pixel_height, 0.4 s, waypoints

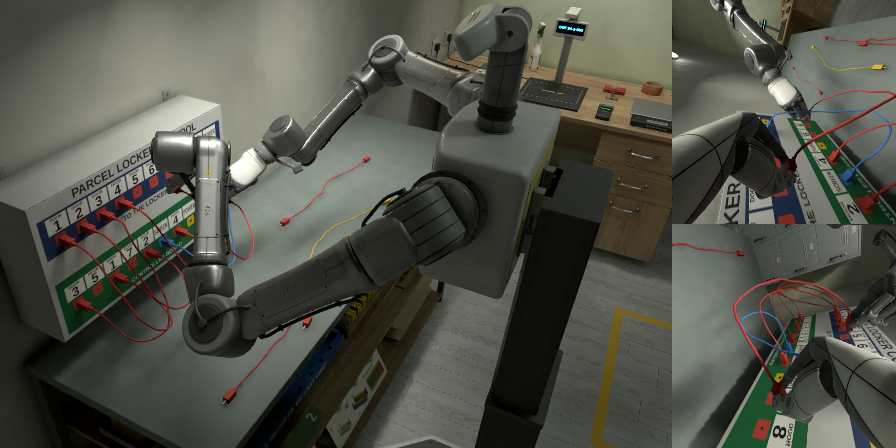R -258 811 1320, -57 77 28, -46 -2 -89, 2, tips 17 39 134, 17 64 135, 7 49 68, -11 46 60. L -338 681 1150, -55 77 31, -46 3 -89, 2, tips 17 -38 134, 18 -64 135, 7 -49 68, -11 -47 60. Base. Camera 1028, 2 56 83, 100 -3 0

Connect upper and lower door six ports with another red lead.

R217212179500500501498t501511497i501490497m500500500r500499500 L169183344500500500498t502485495i502515494m500500500r500501500 B500500500
